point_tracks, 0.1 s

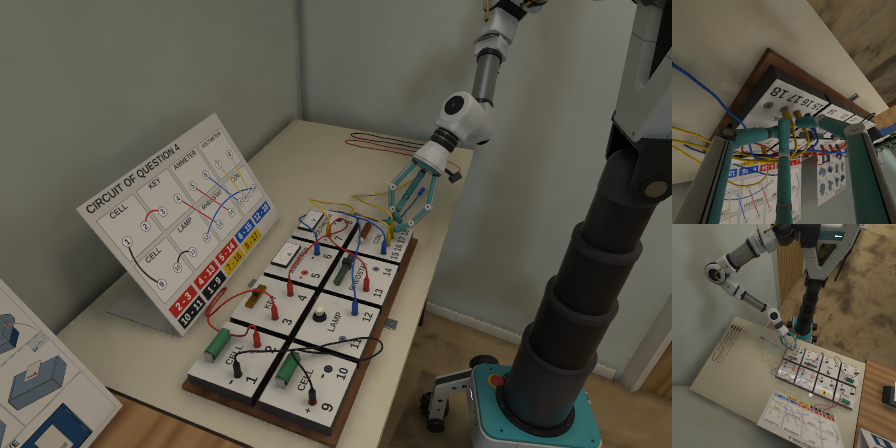R 122 -4 1059, -55 83 8, -11 2 -99, 19, tips 0 -2 198, 21 12 199, 18 -10 178. Base. Camera 711, 0 -80 -60
0: (418.1, 176.9, 1.049)
1: (388.4, 220.9, 1.078)
2: (388.4, 221.3, 1.040)
3: (0.000, -0.002, 0.198)
4: (0.021, 0.012, 0.199)
5: (0.018, -0.010, 0.178)
base: (0.000, 0.000, 0.000)

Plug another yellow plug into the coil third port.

0: (417.9, 174.9, 1.045)
1: (388.6, 219.6, 1.073)
2: (388.5, 219.6, 1.034)
5: (0.018, -0.011, 0.178)
